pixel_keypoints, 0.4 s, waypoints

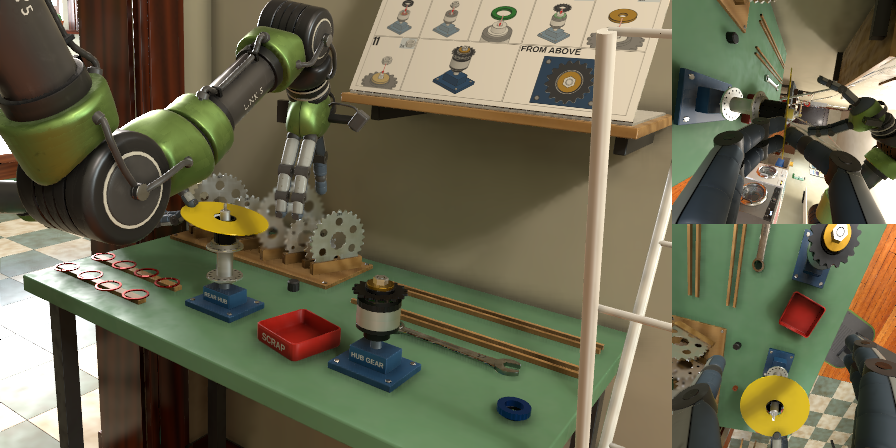R -42 -41 963, -5 96 28, -27 26 -93, 126, tips 0 -75 146, 12 74 147, -12 74 147. L -233 -28 1057, 91 35 -22, 26 -90 -34, 0, tips 0 8 144, 12 -6 146, -12 -6 146. Base. Camera 435, 5 -96 -28

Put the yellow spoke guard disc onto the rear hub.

R473330500i500500500m500500500 L288440503353468502350485502t500489495i500509496m500508496 B500500500
